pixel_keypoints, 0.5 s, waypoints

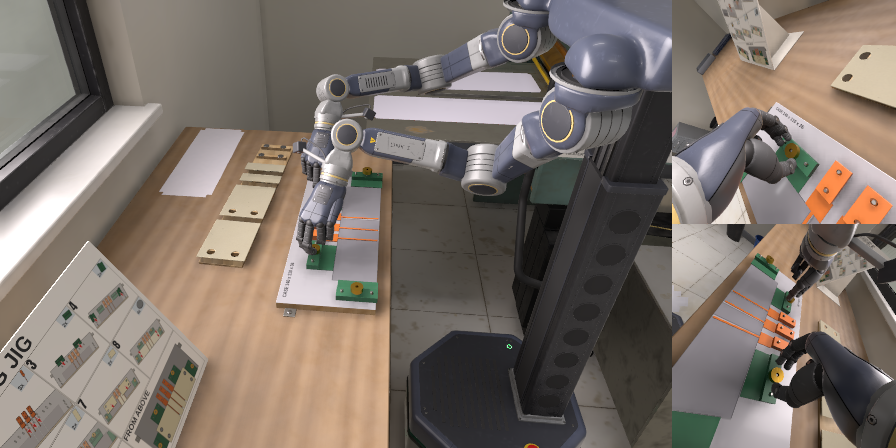R -26 -97 1299, 0 79 61, -29 58 -76, 28, tips 14 26 124, 24 68 125, 7 68 125, -10 40 66, -21 39 59. L -45 39 1117, -1 80 60, 47 -53 71, 27, tips 14 -26 124, 24 -68 125, 6 -68 125, -10 -40 66, -21 -39 60. Base. Camera 1578, 1 -80 -60

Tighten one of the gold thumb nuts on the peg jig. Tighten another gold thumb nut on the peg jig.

R488380500484438495493448504t500500500i501500500m500501500r500500500l499500500 L476461504474518506481540500t500500500m500500499r500500501l500500500 B500500500
